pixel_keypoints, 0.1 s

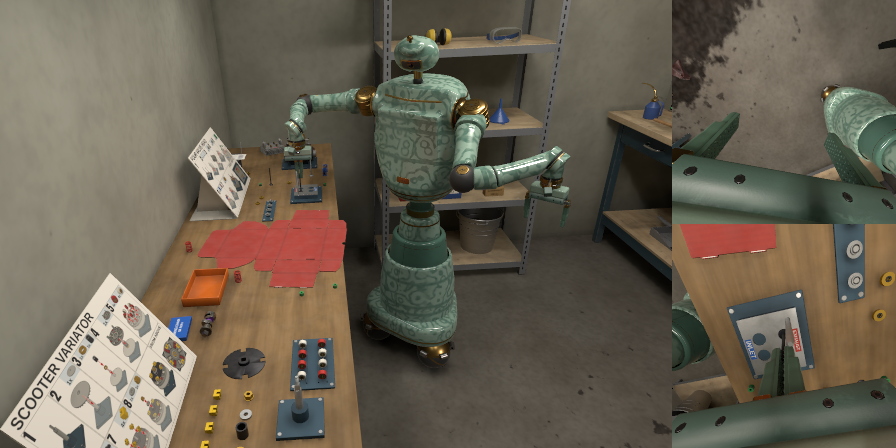R -154 -209 2009, 4 89 45, -100 6 -2, 4. L 711 -19 1609, 4 89 46, -76 -27 59, 110. Base. Camera 832, -4 -89 -46

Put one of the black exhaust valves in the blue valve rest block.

R461385500467425500458426500 L711442500 B500500500
